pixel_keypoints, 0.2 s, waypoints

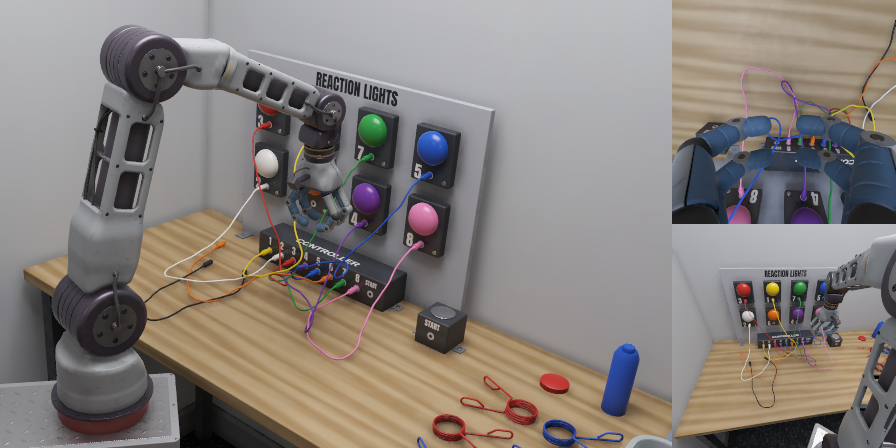R -37 4 1620, -2 89 45, -82 -27 50, 22, tips 18 -19 131, 18 19 131, -18 19 131, -18 -20 131. Base. Camera 893, 8 -92 -39

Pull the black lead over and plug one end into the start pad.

R461438509465523507452515505t500499500i500500500m500500500r500500500 B500500500
